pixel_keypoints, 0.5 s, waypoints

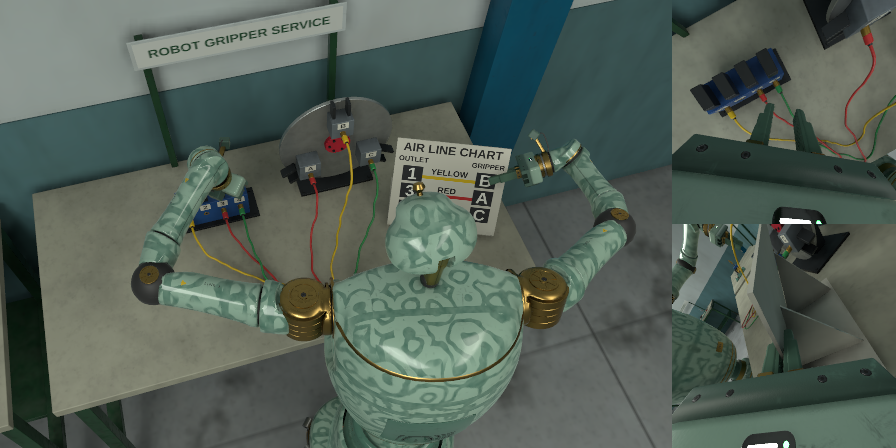R 423 -121 1840, -93 27 23, 9 -46 88, 3. L -262 -82 1723, 11 22 97, 92 35 -19, 28. Base. Camera 1647, 3 -52 -85

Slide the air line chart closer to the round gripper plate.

R619409500582446491580443487 L383430500 B500500500
